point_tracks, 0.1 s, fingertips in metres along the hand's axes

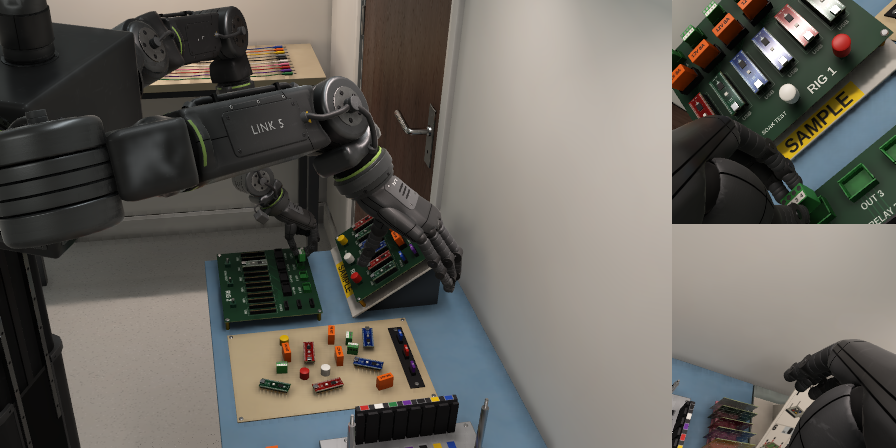R 80 48 893, -3 84 54, 97 16 -19, 81, tips 13 -10 103, 18 89 104, 3 90 105, -11 90 102, -24 88 86. L -75 56 1692, -3 85 53, -98 8 -18, 9, tips 13 -30 105, 20 -52 105, 6 -51 105, -9 -35 50, -18 -34 45. Base. Camera 1020, 3 -84 -54
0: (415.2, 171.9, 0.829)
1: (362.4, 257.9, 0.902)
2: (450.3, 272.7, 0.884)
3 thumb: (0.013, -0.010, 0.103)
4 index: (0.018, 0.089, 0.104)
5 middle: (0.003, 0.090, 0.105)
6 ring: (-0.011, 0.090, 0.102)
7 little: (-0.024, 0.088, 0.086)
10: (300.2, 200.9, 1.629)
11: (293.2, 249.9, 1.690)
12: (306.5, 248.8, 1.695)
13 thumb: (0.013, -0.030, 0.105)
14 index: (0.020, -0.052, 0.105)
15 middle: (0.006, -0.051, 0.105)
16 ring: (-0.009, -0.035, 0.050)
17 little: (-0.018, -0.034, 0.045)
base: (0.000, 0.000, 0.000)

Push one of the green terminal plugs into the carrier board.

0: (415.4, 172.2, 0.829)
1: (362.7, 258.3, 0.902)
2: (450.6, 273.0, 0.883)
10: (299.8, 203.5, 1.634)
11: (294.9, 252.0, 1.696)
12: (304.1, 251.2, 1.699)
13 thumb: (0.014, -0.037, 0.103)
14 index: (0.020, -0.048, 0.104)
15 middle: (0.005, -0.047, 0.105)
